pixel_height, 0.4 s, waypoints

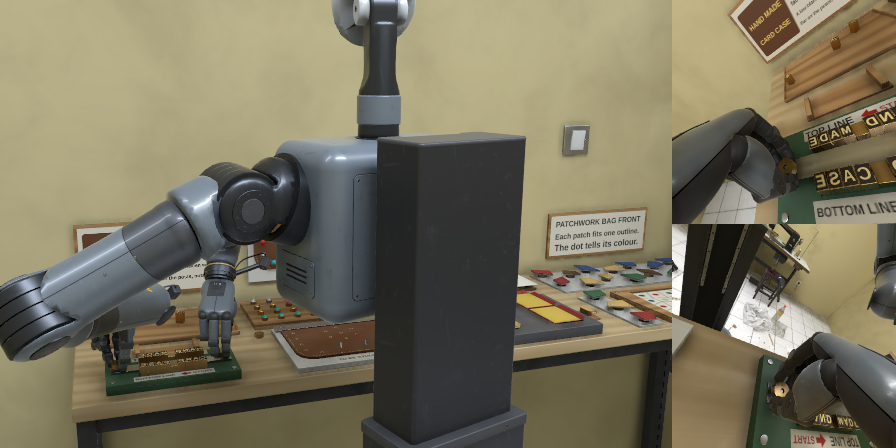R -222 535 1337, -1 100 -3, -3 -3 -100, 18, tips 17 27 124, 25 61 125, 6 62 124, -13 40 64. L -413 536 1278, -2 100 2, 62 3 -79, 18, tips 16 -26 124, 25 -60 125, 6 -60 124, -13 -40 64. Base. Camera 578, 0 21 98, 100 0 0

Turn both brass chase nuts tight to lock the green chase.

R223348042500567500484t502517495i499491497m500491496r500500495 L118360042499567500485t502481495i499511496m500508497r500500495 B500500500
